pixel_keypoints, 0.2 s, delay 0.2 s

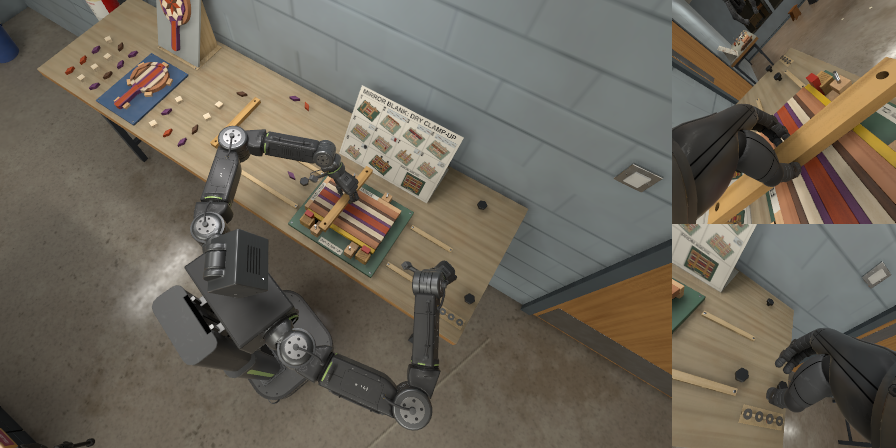R 302 159 1152, 0 40 92, 78 -58 25, 27, tips 12 20 104, 20 59 105, 5 59 105, -8 34 56, -18 33 50. L 37 -96 1365, 1 41 91, -81 -53 24, 25, tips 13 -21 104, 20 -59 105, 5 -59 105, -9 -35 47, -18 -35 43. Base. Camera 1355, 0 -39 -92

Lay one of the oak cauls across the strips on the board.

R609558502594581503603570501t500500500r500500500l500500500 L511433501506455499513461502t502481494i499510498m500510497r500500500l500500500 B478514525
